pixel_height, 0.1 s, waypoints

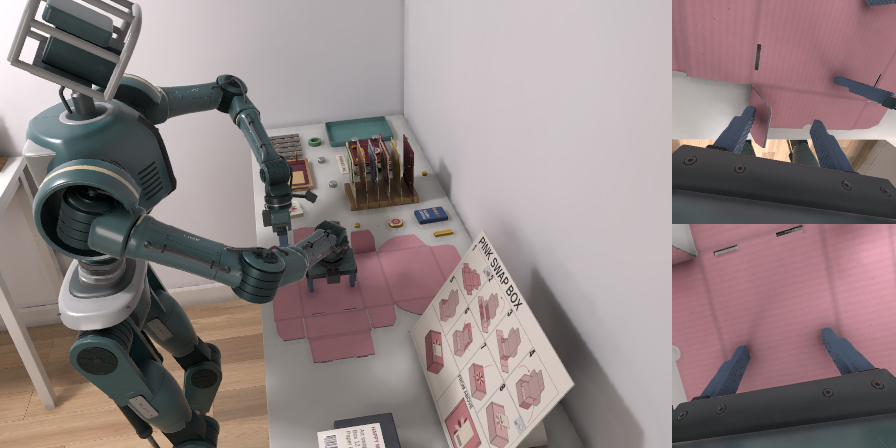R -67 1009 1221, -5 94 34, 99 0 14, 91. L -184 963 1303, 4 96 -27, 12 -27 -96, 69. Base. Camera 1027, -3 56 83, 100 6 0

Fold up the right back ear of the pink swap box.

R331282032497516502489 L298244075502500500526 B500500500
